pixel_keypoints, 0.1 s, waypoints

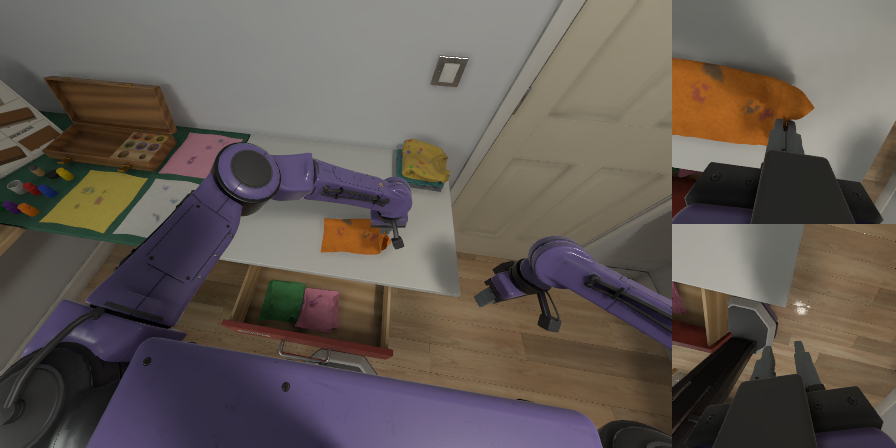R 372 183 611, -10 56 82, 97 -14 21, 30. L 151 15 767, 8 37 93, 100 1 -9, 5. Base. Head 9 57. Camera 1519, 0 -54 -84

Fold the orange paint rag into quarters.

R684581501641612501658606501 L532467465537496465531496465 B500500499
